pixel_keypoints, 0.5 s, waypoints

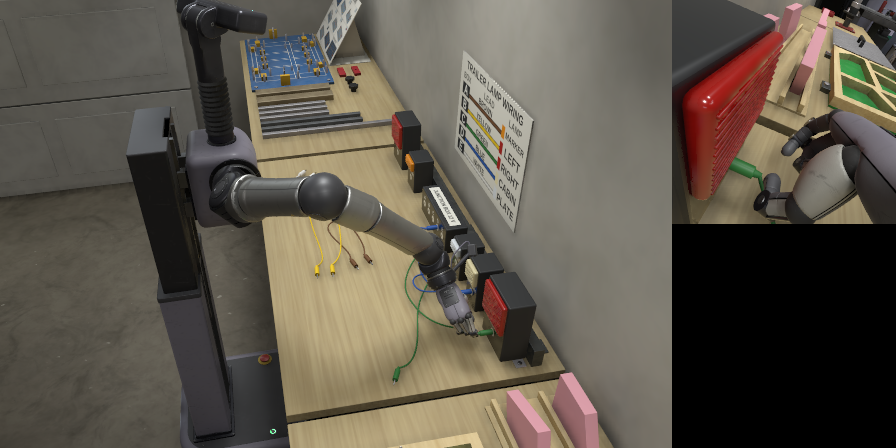R 300 226 1315, 51 69 51, 2 58 -81, 13, tips 15 21 91, 14 57 92, 6 36 62, -9 34 55. Base. Camera 1845, -4 -81 -59

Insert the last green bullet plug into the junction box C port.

R589590516614653489609664496t500500499i500501500m500500500r500500499 B500500500
